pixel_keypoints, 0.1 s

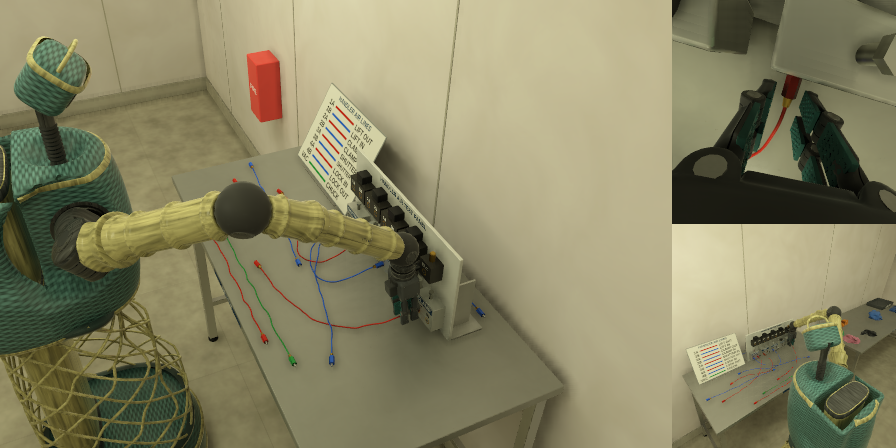R 189 238 1827, 11 76 64, 41 56 -73, 29. Base. Camera 1368, 0 -79 -61

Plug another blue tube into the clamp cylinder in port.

R566583500564620500572638500 B500500500
